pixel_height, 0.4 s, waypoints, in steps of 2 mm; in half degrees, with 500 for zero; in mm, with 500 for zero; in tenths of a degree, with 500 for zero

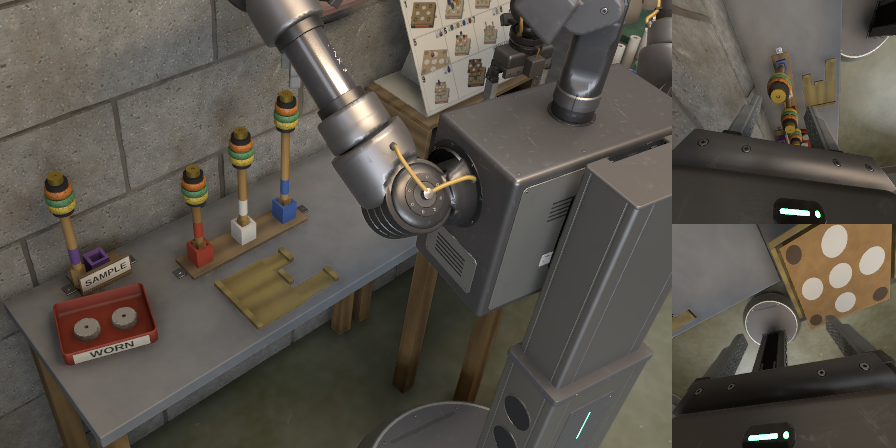R 400 805 1267, 0 100 0, 87 0 49, 110. L -41 746 1232, -1 100 0, 26 0 -97, 60. Base. Camera 1850, 4 68 74, 100 -6 0

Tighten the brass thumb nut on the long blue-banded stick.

R510099523 L314078562500500500500 B500500500
